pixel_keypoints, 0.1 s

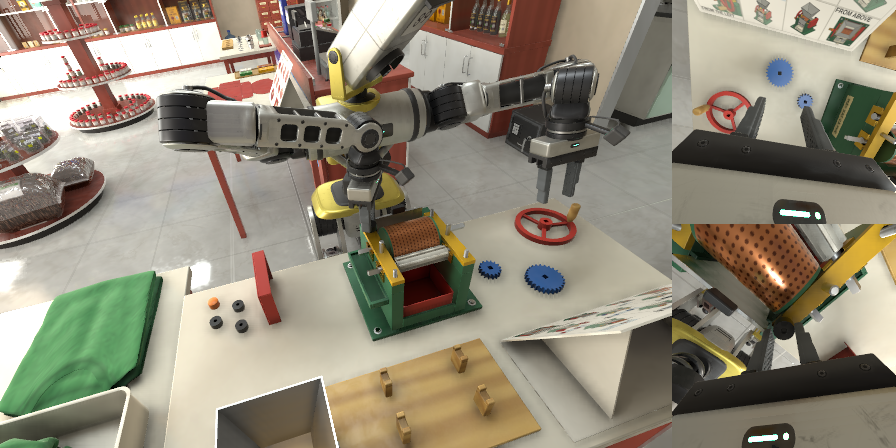R 72 -7 730, 11 77 63, -29 63 -72, 30. L 453 -63 678, 16 87 46, -96 24 -13, 50. Base. Camera 661, -11 -77 -63

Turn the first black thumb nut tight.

R523426500528486498523504504 L726366501 B500500500
